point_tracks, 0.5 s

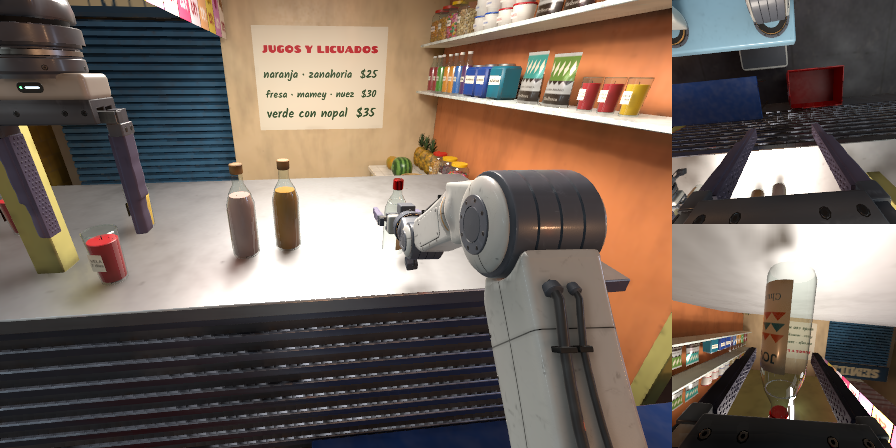R 146 -33 808, -4 -26 97, -100 2 -3, 80. L -246 -2 328, 0 91 42, -99 4 -9, 80. Camera 416, 0 -91 -42
0: (404.8, 222.1, 0.693)
1: (412.9, 209.7, 0.810)
2: (373.3, 210.3, 0.807)
10: (50.3, 95.1, 0.278)
11: (41.2, 223.5, 0.324)
12: (145.6, 219.3, 0.333)

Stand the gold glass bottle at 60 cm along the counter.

0: (407.5, 217.1, 0.668)
1: (415.3, 205.1, 0.785)
2: (374.6, 205.8, 0.782)
10: (50.1, 94.9, 0.278)
11: (40.9, 223.4, 0.323)
12: (145.4, 219.3, 0.333)
